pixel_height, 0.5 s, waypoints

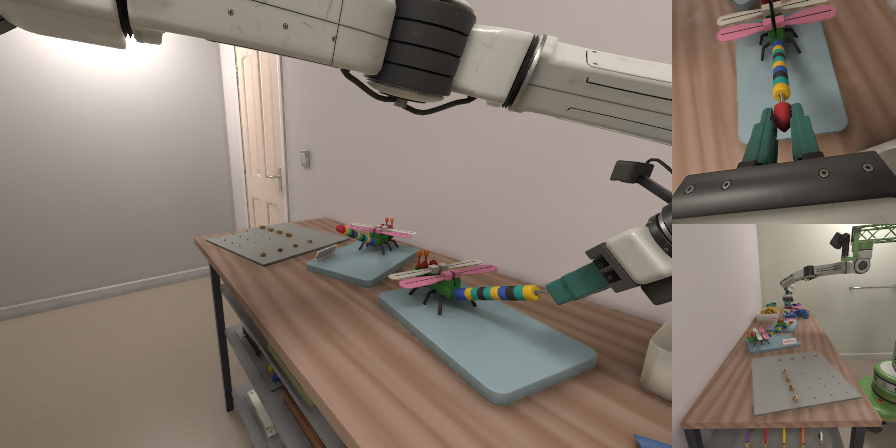R 301 179 368, -27 70 66, 93 0 37, 20. Base. Camera 325, 0 23 97, 100 1 0

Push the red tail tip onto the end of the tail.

R559292137500500500492 B500500500
